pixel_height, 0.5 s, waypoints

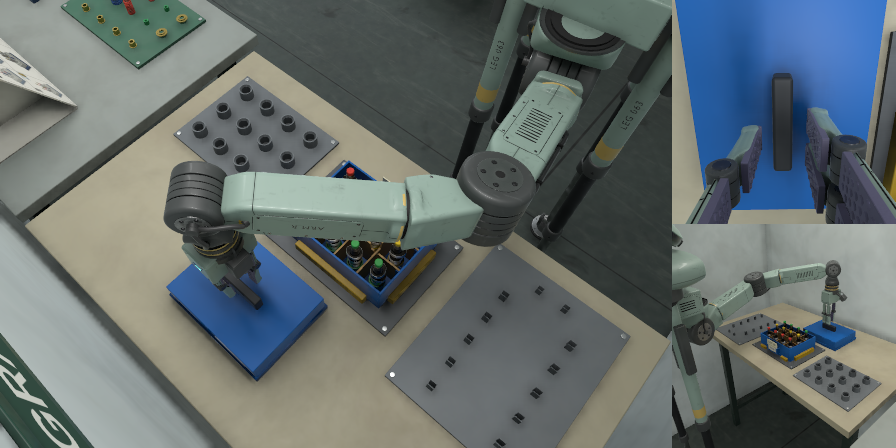R -172 790 329, 1 100 1, 68 -2 73, 31. Base. Camera 890, -2 88 47, 100 2 0

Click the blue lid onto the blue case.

R240286066499499501500 B500500500
